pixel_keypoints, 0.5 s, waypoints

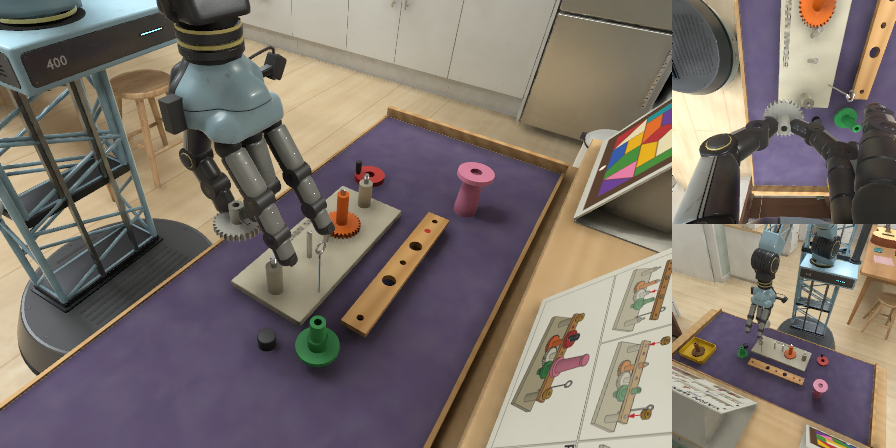R -120 -25 518, -3 76 65, 83 38 -41, 12, tips 0 -19 175, 30 108 170, 0 17 177, -30 102 174. Camera 1277, 4 -76 -65

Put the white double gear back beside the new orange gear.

R478303616472429595484436606t500510496i500501499m500484494r500501500
